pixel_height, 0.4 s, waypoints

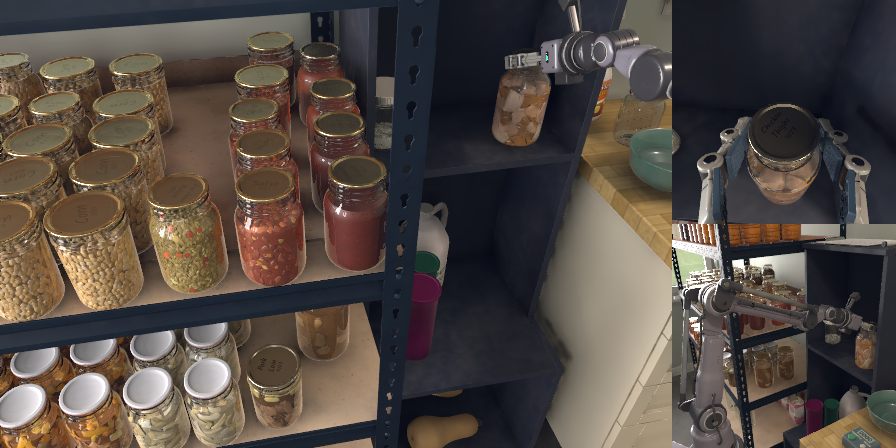R 356 422 1011, -20 43 88, 97 0 22, 67. Camera 830, -1 62 78, 100 2 0

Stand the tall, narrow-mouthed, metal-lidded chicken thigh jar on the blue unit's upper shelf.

R529062400501500501490
